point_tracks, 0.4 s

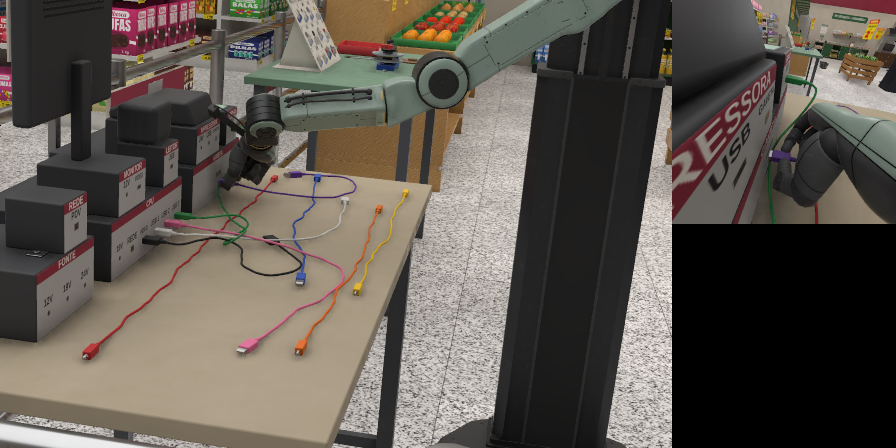R -226 -80 2164, -49 76 43, 31 -31 90, 2, tips 20 40 128, 25 68 132, 8 55 76, -14 51 67. Base. Camera 574, 7 -96 -28
0: (254.2, 140.0, 2.113)
1: (226.6, 186.5, 2.153)
2: (230.8, 183.7, 2.174)
3: (0.020, 0.040, 0.128)
4: (0.025, 0.068, 0.132)
5: (0.008, 0.055, 0.076)
6: (-0.014, 0.051, 0.067)
base: (0.000, 0.000, 0.000)

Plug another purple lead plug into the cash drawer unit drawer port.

0: (250.0, 139.4, 2.114)
1: (222.6, 185.7, 2.156)
2: (226.4, 183.2, 2.174)
3: (0.025, 0.061, 0.116)
4: (0.029, 0.044, 0.116)
